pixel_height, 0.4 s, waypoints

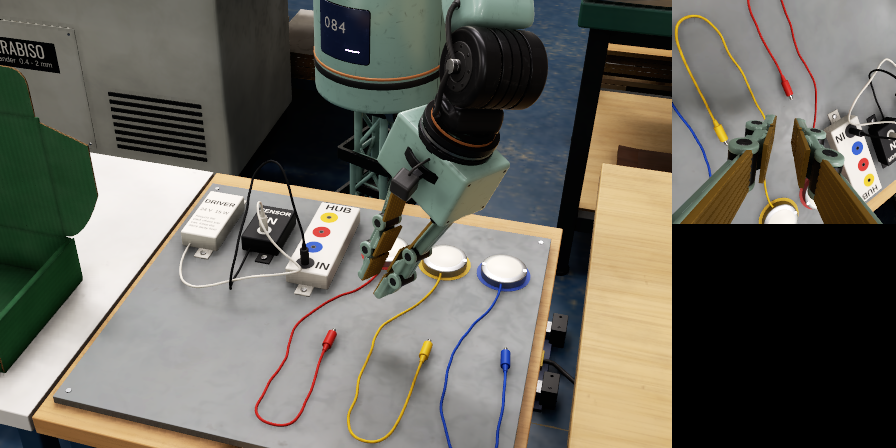R 53 737 907, -32 94 16, -60 -33 73, 22. Base. Camera 853, -1 59 81, 100 1 0

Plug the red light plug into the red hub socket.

R363300106517473463500 B500500500
